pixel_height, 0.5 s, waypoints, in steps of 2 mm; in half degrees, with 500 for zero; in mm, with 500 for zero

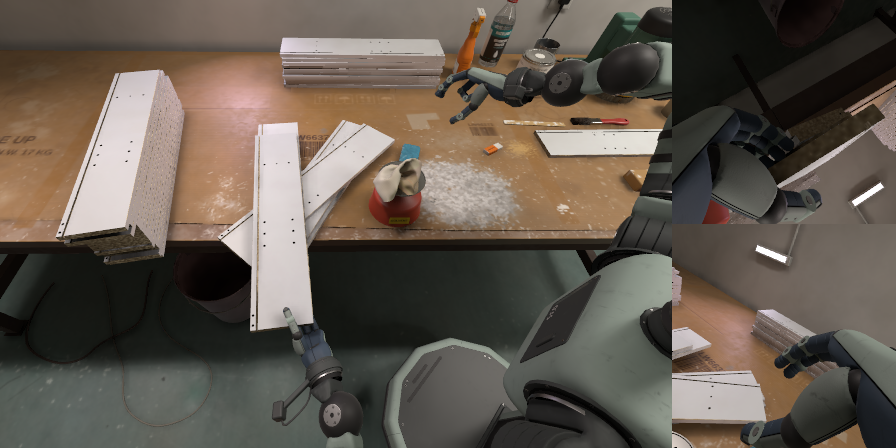R 240 386 582, -59 81 8, -29 -30 91, 54, tips 12 6 105, 20 72 105, 6 73 106, -9 33 56. L -80 594 219, -48 -44 76, 3 -87 -49, 40, tips 13 -13 104, 17 -66 105, 3 -66 105, -10 -66 102. Camera 1428, 1 81 58, 100 -2 0

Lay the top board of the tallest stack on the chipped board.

R447104522500500500499t500500500i500500500m500500500r500500500 L285325418498518512501t500500500i500500500m500500500r500500500
